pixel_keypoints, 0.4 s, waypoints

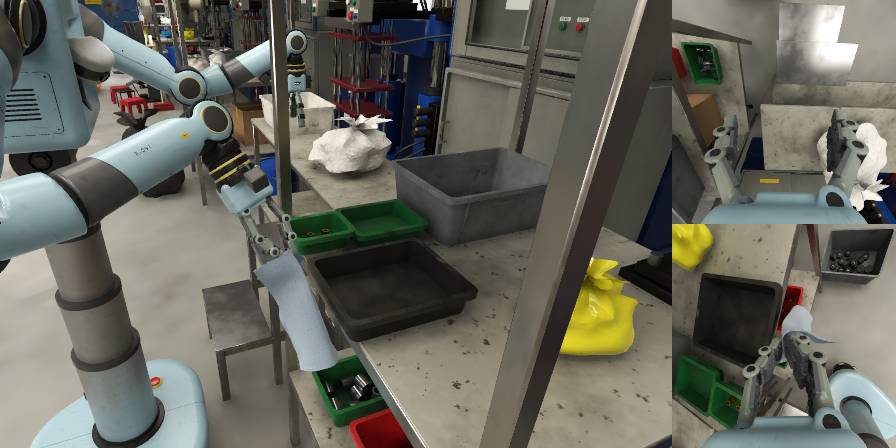R -78 48 687, 51 83 25, -73 56 -38, 3. L -125 -313 1320, -2 89 46, -38 -43 82, 104. Camera 497, 1 -89 -46

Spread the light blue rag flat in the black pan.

R392460511451532497444543498 L458287500453340500465354500
